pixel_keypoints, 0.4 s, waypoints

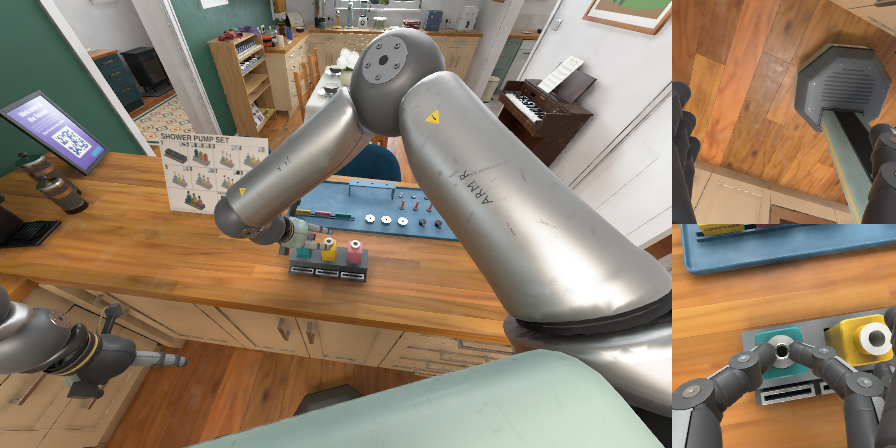R -99 36 663, 17 14 98, 97 14 -19, 7, tips 0 -15 144, 23 78 145, 0 10 146, -23 78 145. L -404 304 465, 0 67 75, 98 -16 15, 126, tips 0 76 145, 23 -74 147, 0 -74 147, -23 -74 147. Base. Camera 1589, 0 -67 -75

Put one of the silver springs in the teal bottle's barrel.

R451510499461515501472517498t500499500i500500500m500501500r500500500 L260698501 B500500500
